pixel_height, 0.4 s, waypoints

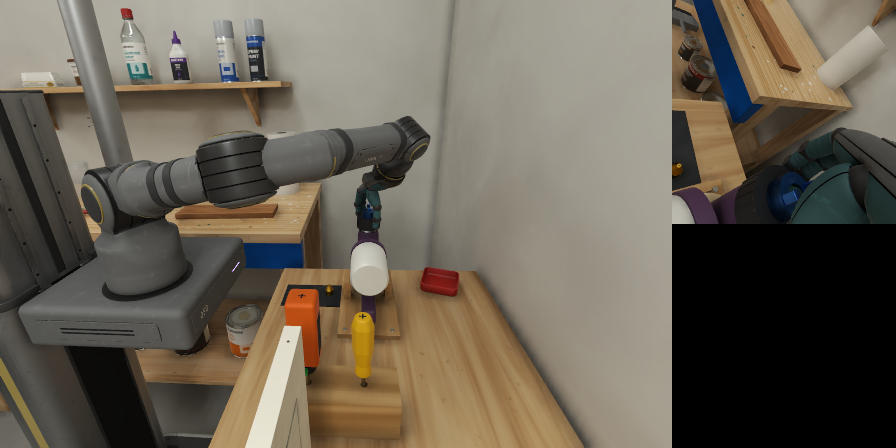R 67 279 691, 1 100 0, -45 1 89, 43, tips 13 12 105, 18 68 105, 3 67 105. Base. Camera 486, -1 38 92, 100 2 0

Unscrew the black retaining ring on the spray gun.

R368220205500465501485t498524495i500486498m501489498 B500500500
